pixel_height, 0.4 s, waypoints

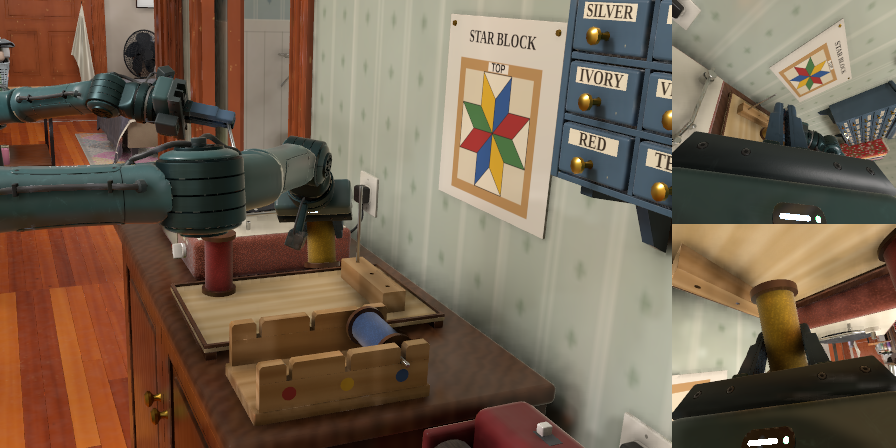R -10 368 1202, 12 69 71, -99 9 8, 44. L -177 217 1336, 99 15 -5, 7 -70 -71, 5. Base. Camera 500, 1 28 96, 100 -4 0

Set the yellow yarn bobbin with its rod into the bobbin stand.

R319204180460494491490 L227123277492501496495 B500500500
